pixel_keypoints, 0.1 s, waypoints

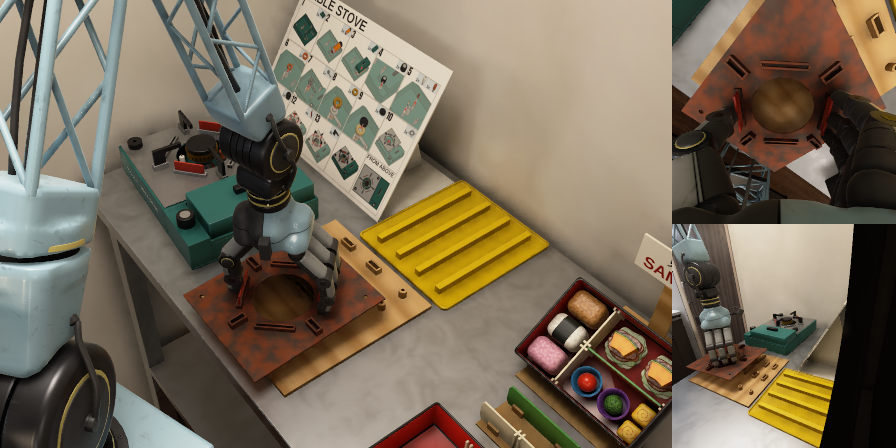R -83 92 1208, 5 72 70, 99 6 -13, 120, tips 0 -74 176, 30 69 178, 0 69 178, -30 69 178. Camera 969, 1 -74 -68

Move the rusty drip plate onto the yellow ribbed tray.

R440490489407571489487579491t500527501i500485501m500485501r500486501
